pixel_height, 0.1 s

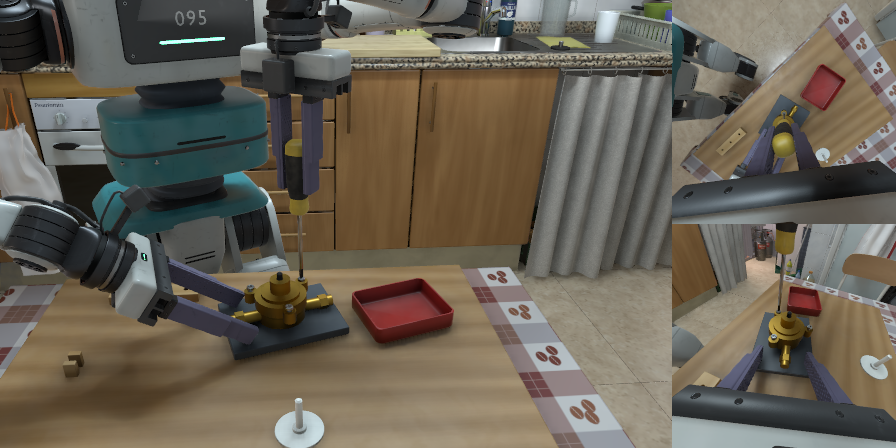R -129 441 609, 75 60 28, 35 0 -94, 76. L -48 269 664, 0 100 -1, 87 0 -50, 28. Base. Camera 484, 0 45 89, 100 0 0

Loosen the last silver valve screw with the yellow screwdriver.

R237319033499500502500 L298183210500481500472 B500500500
